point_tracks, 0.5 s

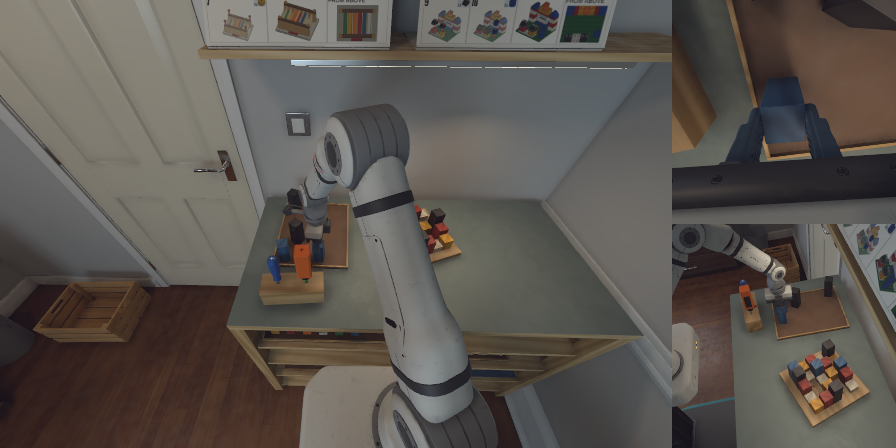R -61 69 865, 0 69 72, 11 -72 69, 36. Base. Camera 755, 0 -69 -72
0: (314.9, 218.7, 0.778)
1: (315.7, 250.0, 0.846)
2: (318.2, 237.2, 0.884)
base: (0.000, 0.000, 0.000)

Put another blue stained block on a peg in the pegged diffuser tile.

0: (318.7, 203.8, 0.737)
1: (319.3, 237.0, 0.807)
2: (321.6, 226.0, 0.840)
